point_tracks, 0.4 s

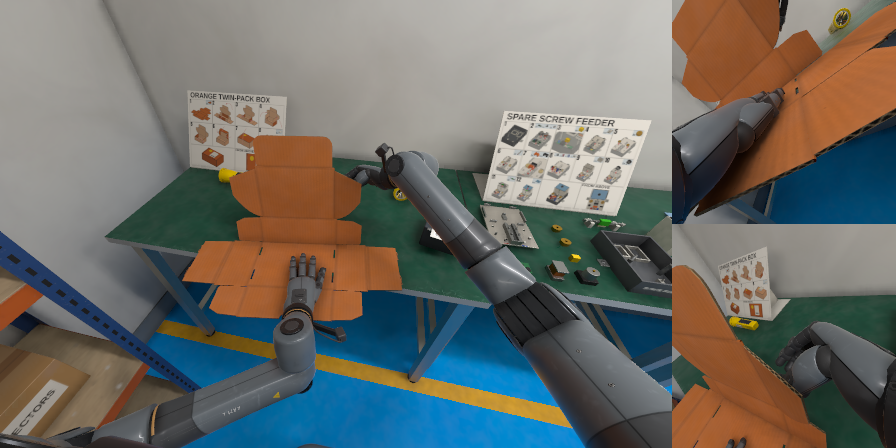R 14 -90 697, -79 54 29, -9 -57 82, 13, tips 17 32 124, 25 62 125, 6 61 124, -14 62 121. L -74 194 680, -3 38 93, 8 92 -38, 28, tips 58 -103 74, 33 -143 96, 6 -153 101, -22 -145 97. Base. Head 9 43. Camera 1354, 0 -73 -68
0: (375.9, 164.6, 0.662)
1: (340.5, 193.6, 0.683)
2: (339.3, 188.1, 0.710)
3: (0.017, 0.032, 0.124)
4: (0.025, 0.062, 0.125)
5: (0.006, 0.061, 0.124)
6: (-0.014, 0.062, 0.121)
10: (304.4, 288.1, 0.569)
11: (308.3, 303.4, 0.671)
12: (307.7, 285.1, 0.689)
13: (0.058, -0.103, 0.074)
14: (0.033, -0.143, 0.096)
15: (0.006, -0.153, 0.101)
16: (-0.022, -0.145, 0.097)
base: (0.000, 0.000, 0.000)
head: (0.159, 0.750)

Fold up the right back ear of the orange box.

0: (395.4, 166.8, 0.661)
1: (366.1, 203.8, 0.676)
2: (360.0, 192.9, 0.723)
3: (0.017, 0.019, 0.124)
4: (0.026, 0.075, 0.125)
5: (0.006, 0.075, 0.125)
6: (-0.015, 0.075, 0.121)
10: (304.4, 288.2, 0.574)
11: (308.2, 301.9, 0.677)
12: (307.8, 289.5, 0.691)
14: (0.032, -0.140, 0.100)
15: (0.006, -0.147, 0.108)
16: (-0.022, -0.143, 0.099)
head: (0.162, 0.749)
